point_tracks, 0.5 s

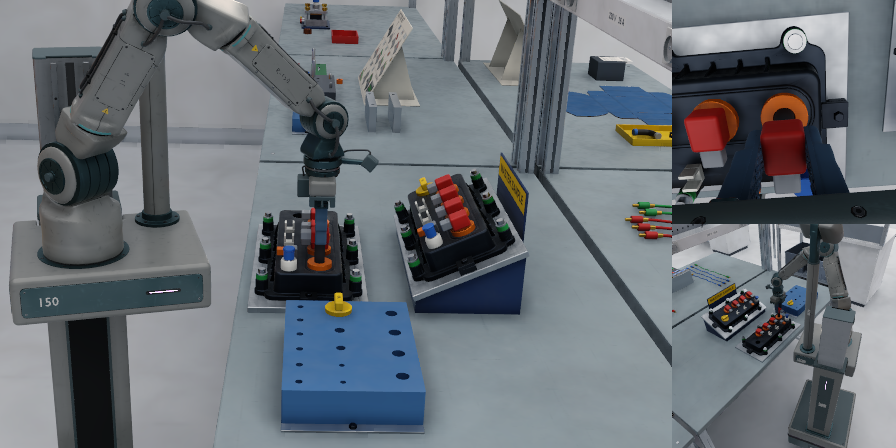R -29 19 1768, -3 93 36, 3 36 -93, 29. Base. Camera 780, 3 -93 -36
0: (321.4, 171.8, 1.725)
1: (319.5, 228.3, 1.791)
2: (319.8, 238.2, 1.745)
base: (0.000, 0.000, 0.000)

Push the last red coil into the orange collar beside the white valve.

0: (320.6, 186.7, 1.734)
1: (318.9, 243.6, 1.795)
2: (319.1, 251.3, 1.760)
